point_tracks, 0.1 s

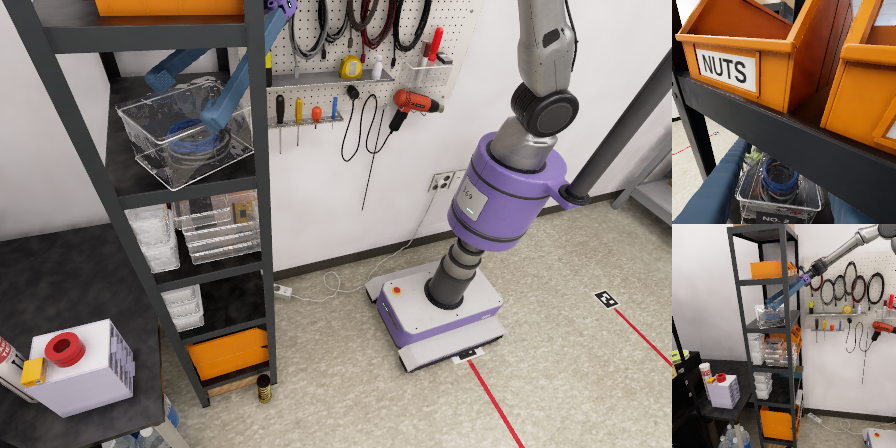R -300 -244 718, -62 78 -13, -75 -53 39, 159. Camera 1119, 10 -69 -72
0: (222.6, 54.8, 0.733)
1: (210.8, 117.7, 0.683)
2: (156.9, 81.3, 0.753)

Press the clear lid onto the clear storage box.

0: (222.9, 56.7, 0.736)
1: (209.5, 118.4, 0.687)
2: (158.8, 83.9, 0.754)
